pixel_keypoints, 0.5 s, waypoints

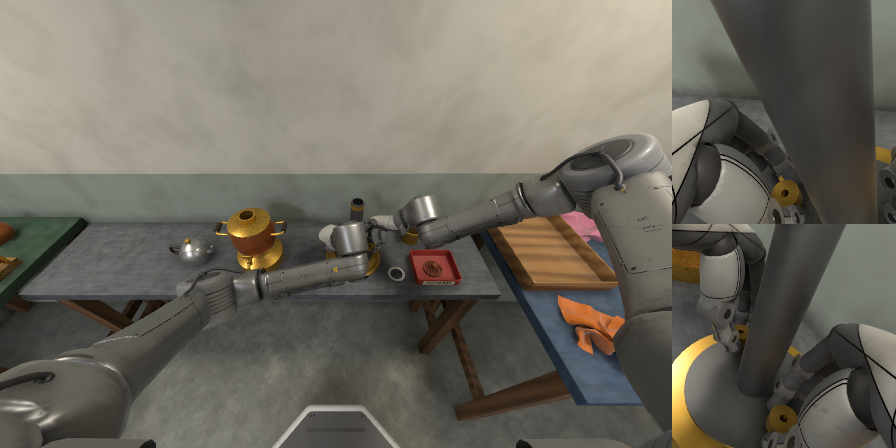R 116 78 802, -19 81 56, -70 -51 50, 17, tips 16 34 134, 25 65 135, 7 68 135, -11 63 131. L 9 77 799, 19 54 82, 70 51 -50, 17, tips 16 -36 134, 25 -68 136, 6 -69 135, -11 -63 131. Base. Head 0 46. Camera 685, 0 -69 -72

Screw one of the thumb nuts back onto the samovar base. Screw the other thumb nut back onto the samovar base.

R547500467532537499533530494t500514497i499493498m499495498r500500500 L491495529501537502502530497t501486496i499510497m501506498r500501500 B500500500
